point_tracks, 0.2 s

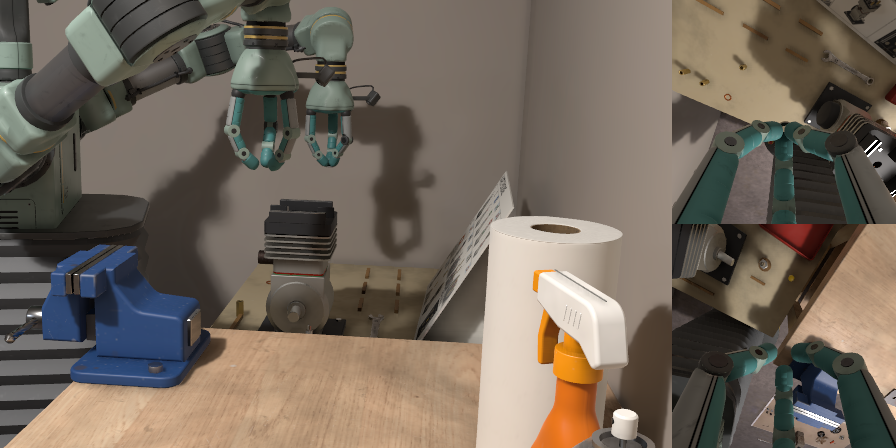R -99 -90 1124, -3 98 21, -10 20 -97, 16, tips 0 -16 147, 14 9 147, -14 8 146. L -13 -127 1571, -2 98 22, 78 15 -61, 3, tips 0 10 147, 9 -5 147, -7 -4 147. Base. Camera 494, 3 -98 -21
0: (264.5, 69.6, 1.099)
1: (265.9, 156.2, 1.142)
2: (261.1, 159.5, 1.106)
3: (0.000, -0.016, 0.147)
4: (0.014, 0.009, 0.147)
5: (-0.014, 0.008, 0.146)
10: (329.4, 94.6, 1.545)
11: (332.7, 157.9, 1.565)
12: (323.6, 156.6, 1.578)
13: (0.000, 0.010, 0.147)
14: (0.009, -0.005, 0.147)
15: (-0.007, -0.004, 0.147)
base: (0.000, 0.000, 0.000)

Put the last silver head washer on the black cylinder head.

0: (264.5, 69.6, 1.099)
1: (265.9, 156.3, 1.142)
2: (261.1, 159.5, 1.106)
10: (329.6, 105.4, 1.469)
11: (330.6, 171.9, 1.485)
12: (326.2, 170.4, 1.503)
13: (0.000, 0.000, 0.142)
14: (-0.004, 0.002, 0.140)
15: (0.005, 0.003, 0.140)
